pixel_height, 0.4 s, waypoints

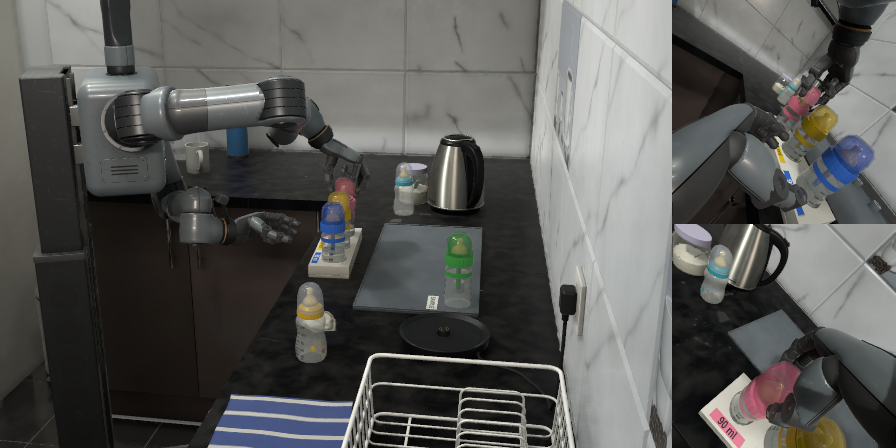R 17 576 2000, 0 100 1, 99 0 12, 45, tips 15 16 123, 26 78 125, 6 76 124, -14 43 56. L -115 640 1850, 95 26 -15, -16 0 -99, 64, tips 17 -6 124, 27 -87 125, 6 -87 125, -13 -40 67. Base. Camera 727, 0 32 95, 100 1 0

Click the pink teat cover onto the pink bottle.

R343190144500499500485t505539488i498478495m500481494r500500500 L289232087500500500499t500500500i500500500m500499500r500499499 B500500500
